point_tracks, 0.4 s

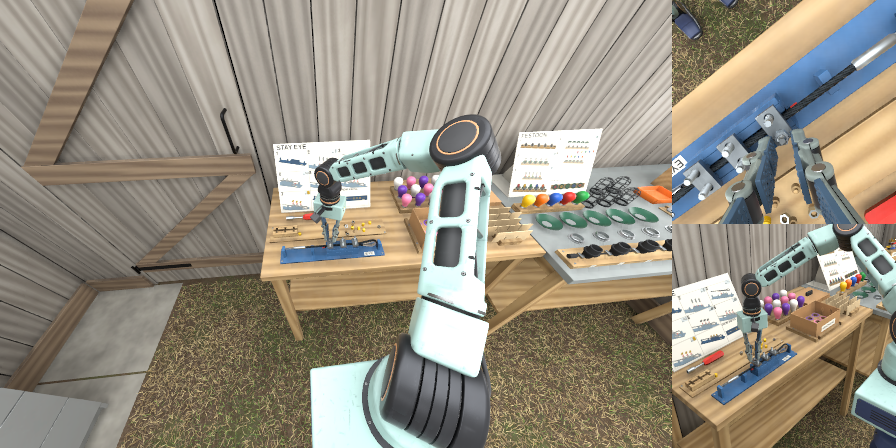R -20 45 844, -1 68 73, -96 -21 19, 18. Base. Camera 725, 0 -69 -73
0: (329.2, 212.0, 0.756)
1: (334.4, 236.0, 0.840)
2: (324.9, 233.8, 0.847)
base: (0.000, 0.000, 0.000)

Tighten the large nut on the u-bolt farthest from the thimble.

0: (327.1, 212.5, 0.754)
1: (331.9, 233.2, 0.849)
2: (323.4, 237.4, 0.835)
